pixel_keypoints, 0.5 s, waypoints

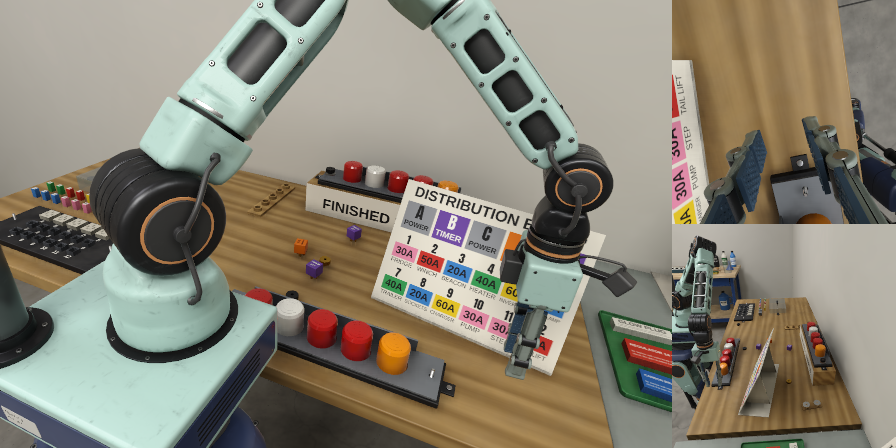R 269 192 597, -3 88 48, -31 45 -84, 38. Base. Camera 558, 8 -87 -49

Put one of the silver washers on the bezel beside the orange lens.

R699594500 B488421500
